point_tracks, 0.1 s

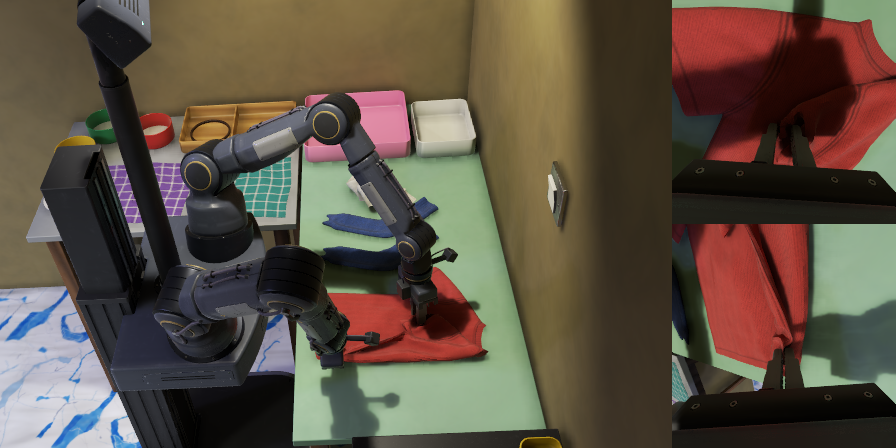R -5 277 1662, 4 32 95, 5 95 -32, 3. L 192 211 1740, 9 79 61, 35 54 -76, 18. Base. Camera 1368, -6 -73 -68
0: (329.9, 338.2, 1.549)
1: (332.4, 342.6, 1.666)
2: (332.9, 352.9, 1.659)
10: (416.3, 275.3, 1.668)
11: (421.2, 319.2, 1.726)
12: (414.0, 308.8, 1.755)
base: (0.000, 0.000, 0.000)

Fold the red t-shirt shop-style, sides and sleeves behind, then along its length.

0: (329.9, 338.2, 1.549)
1: (332.4, 342.8, 1.666)
2: (332.9, 352.7, 1.659)
10: (416.4, 276.5, 1.667)
11: (421.0, 319.9, 1.727)
12: (414.4, 310.2, 1.754)
